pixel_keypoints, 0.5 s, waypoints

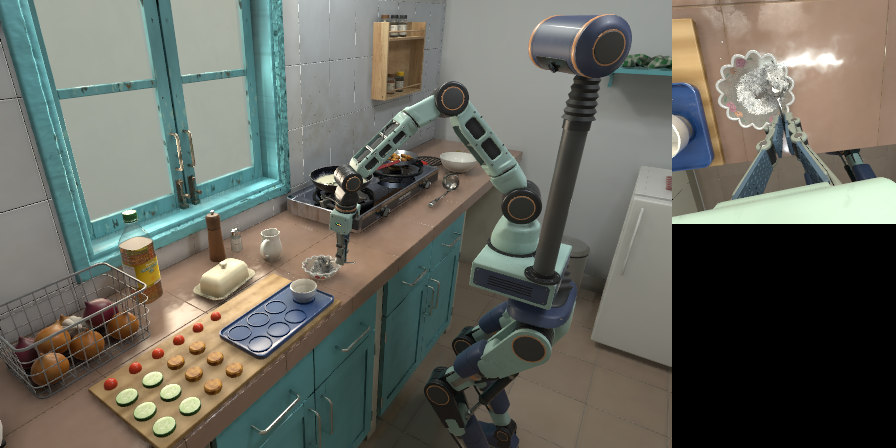R 18 107 1395, -6 84 54, 42 -47 78, 6. Base. Camera 750, 0 -91 -42

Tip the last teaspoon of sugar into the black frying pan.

R519510489506553498507549493
